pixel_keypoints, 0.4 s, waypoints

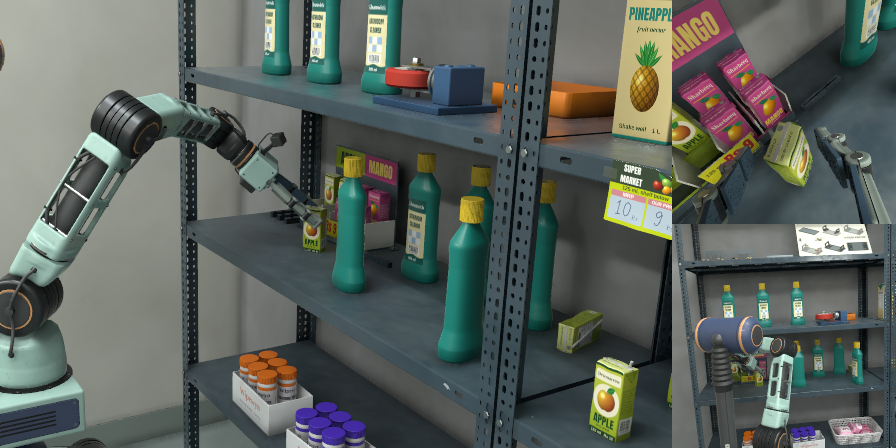R -52 -23 1846, 73 63 26, 6 32 -95, 76. Base. Camera 532, 3 -97 -25

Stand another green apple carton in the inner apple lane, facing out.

R436438476466470493485490500 B500500500
